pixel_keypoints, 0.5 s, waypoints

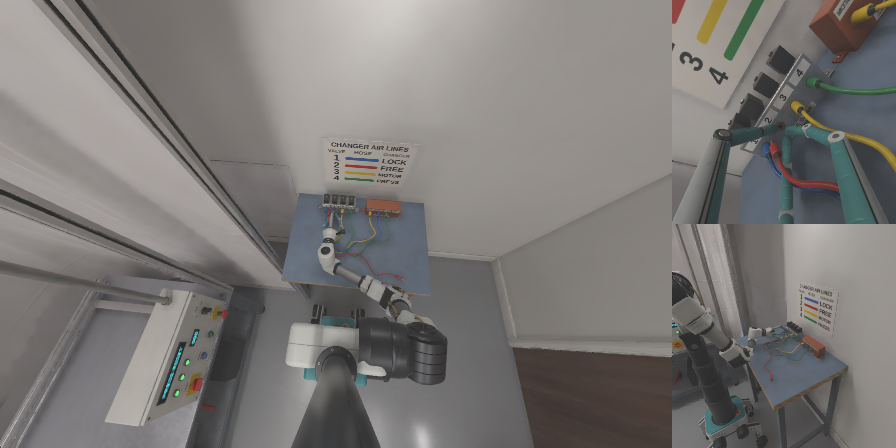R -11 -57 1265, 12 -71 70, 3 70 71, 10, tips 0 -17 201, 8 4 200, -4 8 198. Base. Camera 1150, 0 -45 -89

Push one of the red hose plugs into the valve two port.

R494506500497482505497485495t500501499i500500500m496497502 B500500500
